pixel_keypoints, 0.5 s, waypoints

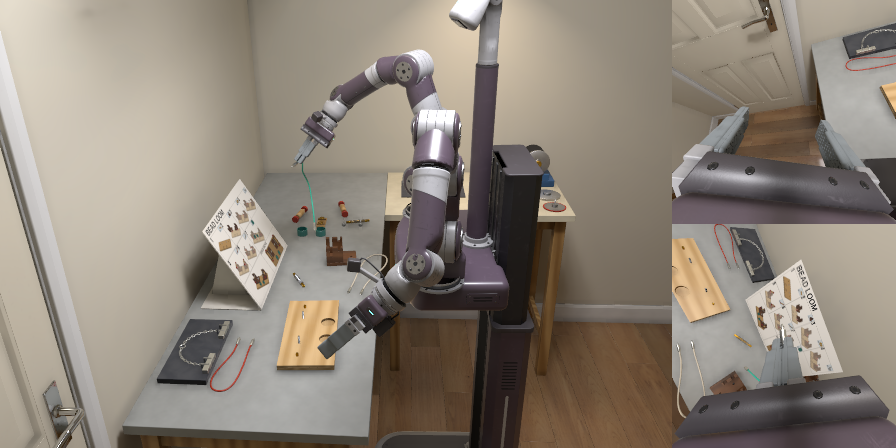R -110 -199 1859, -59 80 10, -80 -59 5, 3. L -2 226 1160, -71 66 23, 28 -4 96, 94. Base. Camera 1021, -4 -90 -43

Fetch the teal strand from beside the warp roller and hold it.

R486353501465404501461399500 L544615501506666500489685501 B471613497
